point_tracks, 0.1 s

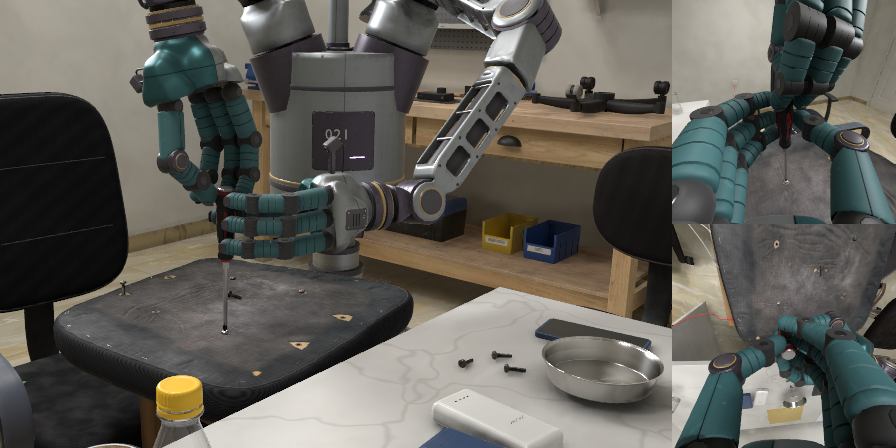R -192 -55 1256, 17 95 26, 56 -31 77, 8, tips 0 -11 227, 37 2 230, 0 26 237, -37 24 238. L -161 -6 1268, -88 9 -46, -47 -23 85, 24, tips 0 29 232, 37 -27 230, 0 -24 233, -37 -19 237. Camera 461, 1 -97 -25
0: (194.7, 111.1, 1.225)
1: (205.1, 190.0, 1.245)
2: (217.4, 184.9, 1.267)
3: (0.000, -0.011, 0.227)
4: (0.037, 0.002, 0.230)
5: (0.000, 0.026, 0.237)
6: (-0.037, 0.024, 0.238)
10: (301.1, 212.1, 1.324)
11: (227.0, 215.8, 1.287)
12: (237.2, 222.1, 1.249)
13: (0.000, 0.029, 0.232)
14: (0.037, -0.027, 0.230)
15: (0.000, -0.024, 0.233)
16: (-0.037, -0.019, 0.237)

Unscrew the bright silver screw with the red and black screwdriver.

0: (196.8, 129.9, 1.231)
1: (206.6, 207.2, 1.257)
2: (214.4, 203.3, 1.274)
3: (0.000, 0.008, 0.219)
4: (0.037, 0.001, 0.230)
5: (0.000, 0.002, 0.229)
6: (-0.037, -0.001, 0.230)
10: (299.1, 218.4, 1.334)
11: (228.5, 225.9, 1.285)
12: (236.5, 230.1, 1.261)
13: (0.000, 0.000, 0.220)
14: (0.037, -0.014, 0.226)
15: (0.000, 0.009, 0.217)
16: (-0.037, -0.006, 0.231)
